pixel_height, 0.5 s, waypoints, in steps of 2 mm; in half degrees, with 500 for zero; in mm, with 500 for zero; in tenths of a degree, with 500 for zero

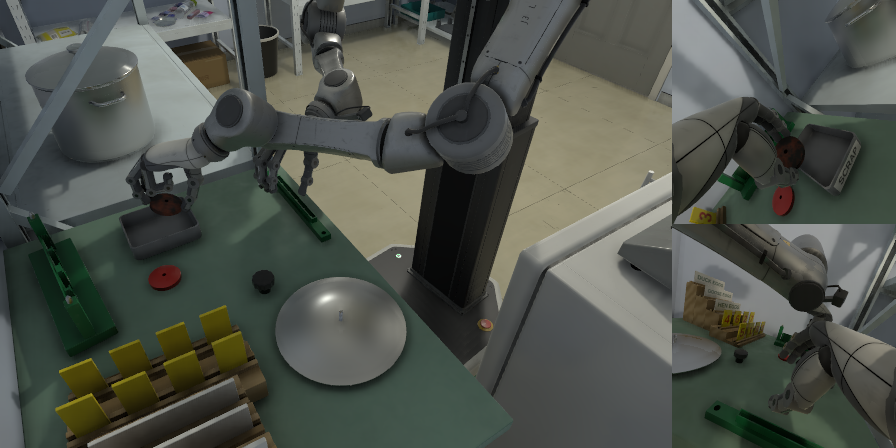R -94 546 727, -17 81 -56, -73 -49 -48, 62, tips 12 12 134, 25 90 136, 6 89 135, -11 90 131. L -306 526 665, -29 96 -5, 96 29 -2, 50, tips 13 -16 134, 26 -82 135, 7 -83 135, -11 -47 60. Base. Camera 1476, 0 66 75, 100 0 0

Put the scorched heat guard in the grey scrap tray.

R287186465t500500500i500500500r500500500 L151206453500513490485t500491499i499504499m500504499r500500500 B500500500
